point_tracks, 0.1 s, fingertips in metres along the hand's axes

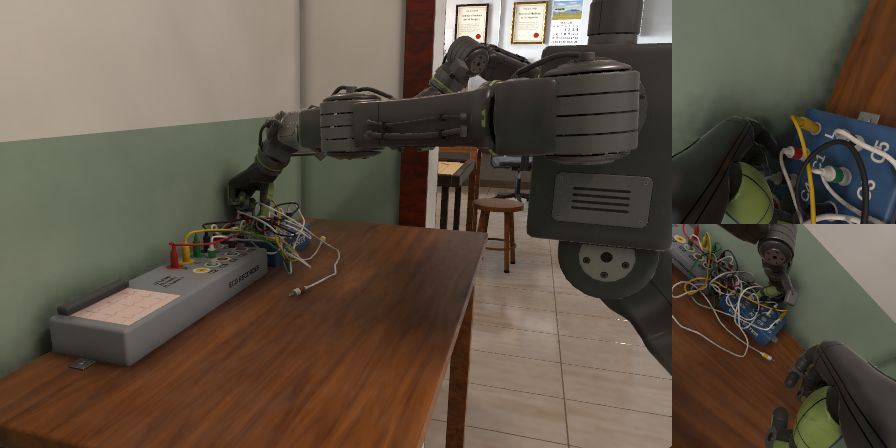R 154 -146 1171, -1 97 23, -99 -5 16, 13, tips 17 27 106, 17 67 108, 6 43 74, -10 40 66, -21 39 60. L -176 0 1180, -15 98 10, 63 17 -76, 26, tips 15 -19 109, 16 -76 111, 6 -45 70, -10 -41 64, -21 -39 58. Base. Camera 333, 1 -97 -23
0: (412.0, 93.4, 1.143)
1: (417.2, 153.0, 1.168)
2: (401.4, 152.5, 1.174)
3 thumb: (0.017, 0.027, 0.106)
4 index: (0.017, 0.067, 0.108)
5 middle: (0.006, 0.043, 0.074)
6 ring: (-0.010, 0.040, 0.066)
7 little: (-0.021, 0.039, 0.060)
10: (258.5, 166.1, 1.168)
11: (256.7, 225.1, 1.163)
12: (245.3, 221.3, 1.197)
13 thumb: (0.015, -0.019, 0.109)
14 index: (0.016, -0.076, 0.111)
15 middle: (0.006, -0.045, 0.070)
16 ring: (-0.010, -0.041, 0.064)
17 little: (-0.021, -0.039, 0.058)
base: (0.000, 0.000, 0.000)

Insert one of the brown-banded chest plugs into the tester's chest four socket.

0: (412.0, 93.4, 1.143)
1: (417.3, 153.0, 1.168)
2: (401.4, 152.5, 1.174)
4 index: (0.018, 0.067, 0.108)
5 middle: (0.006, 0.044, 0.074)
10: (258.7, 166.5, 1.168)
11: (258.6, 226.1, 1.157)
12: (243.8, 221.2, 1.202)
13 thumb: (0.014, -0.007, 0.108)
14 index: (0.015, -0.081, 0.110)
15 middle: (0.006, -0.044, 0.077)
16 ring: (-0.010, -0.040, 0.066)
17 little: (-0.021, -0.039, 0.059)
base: (0.000, 0.000, 0.001)
